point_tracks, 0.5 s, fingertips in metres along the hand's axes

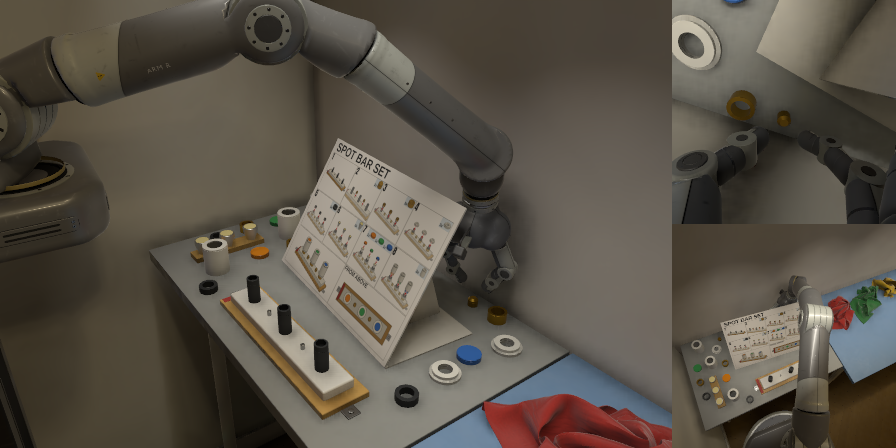R 262 101 1111, 10 77 63, -83 -28 48, 29, tips 0 -28 176, 30 121 160, 0 25 178, -30 121 160. Camera 664, -2 -90 -45
0: (477.0, 227.5, 1.035)
1: (485.9, 280.5, 1.099)
2: (461.2, 272.0, 1.123)
3 thumb: (0.000, -0.028, 0.176)
4 index: (0.030, 0.121, 0.160)
5 middle: (0.000, 0.025, 0.178)
6 ring: (-0.030, 0.121, 0.160)

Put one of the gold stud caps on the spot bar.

0: (471.6, 228.1, 1.050)
1: (483.5, 280.3, 1.112)
2: (458.5, 273.7, 1.134)
4 index: (0.030, 0.124, 0.157)
6 ring: (-0.030, 0.124, 0.157)
